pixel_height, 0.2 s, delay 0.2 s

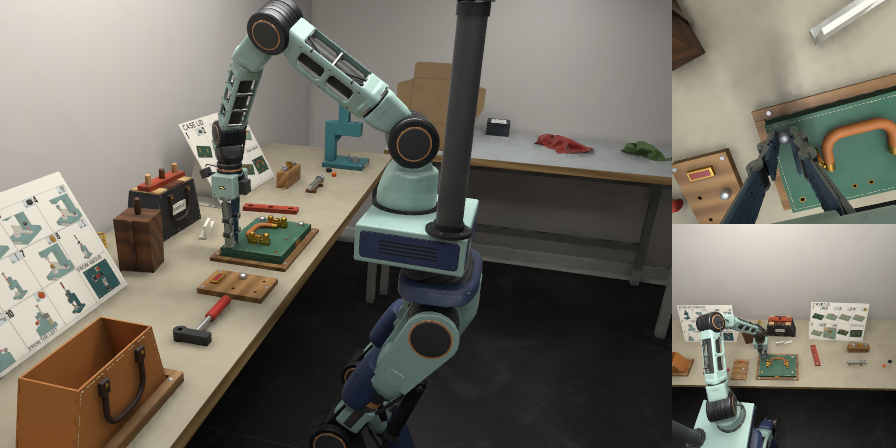R -253 583 1423, 1 100 -1, 26 1 97, 18. Base. Camera 638, 1 35 94, 100 -4 0

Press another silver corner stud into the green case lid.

R231238052500500500514 B500500500
